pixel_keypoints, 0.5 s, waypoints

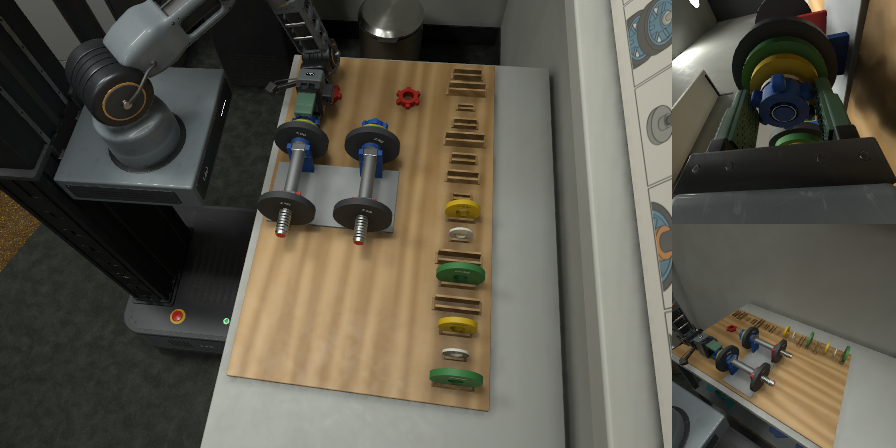R -65 -223 1147, -15 88 -44, 7 46 89, 57. Base. Camera 1006, -7 -46 -89

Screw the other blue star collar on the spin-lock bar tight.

R479280500467324496471362504 B500500500
